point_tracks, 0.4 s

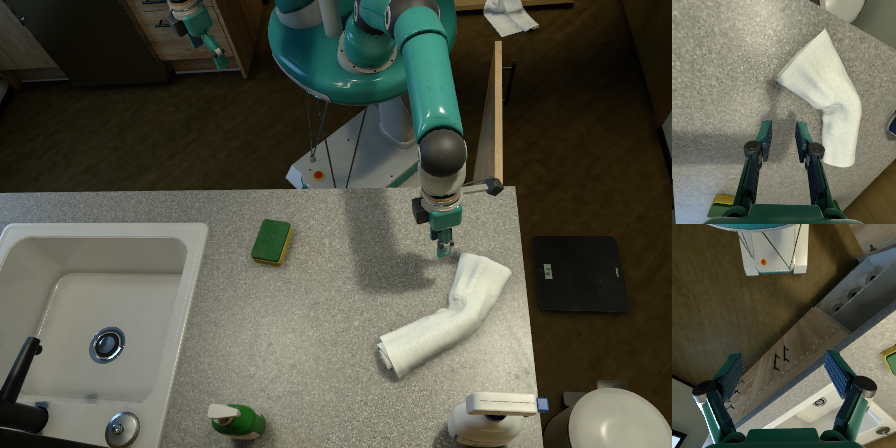R -281 -376 1121, 15 48 86, 64 62 -46, 96. L 195 33 929, 16 59 79, 19 77 -61, 30. Camera 1821, -15 -48 -86
0: (188.7, 10.0, 1.017)
1: (196.9, 43.8, 1.147)
2: (224.0, 67.8, 1.094)
10: (440.2, 200.0, 0.834)
11: (443.9, 251.3, 0.913)
12: (435.3, 230.1, 0.944)

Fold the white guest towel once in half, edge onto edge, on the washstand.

0: (188.7, 10.0, 1.017)
1: (196.8, 43.8, 1.147)
2: (224.0, 67.8, 1.094)
10: (461.0, 195.5, 0.831)
11: (460.7, 247.6, 0.911)
12: (459.3, 225.4, 0.940)
